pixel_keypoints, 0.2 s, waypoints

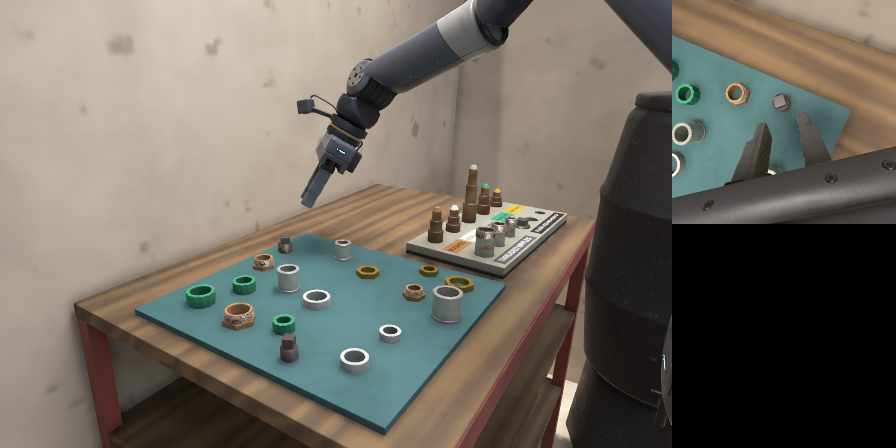R -49 -48 872, -50 84 24, -8 -32 94, 30. Base. Camera 1168, 0 -95 -32

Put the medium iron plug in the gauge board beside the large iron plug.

R484391504452483500451471500 B500500500
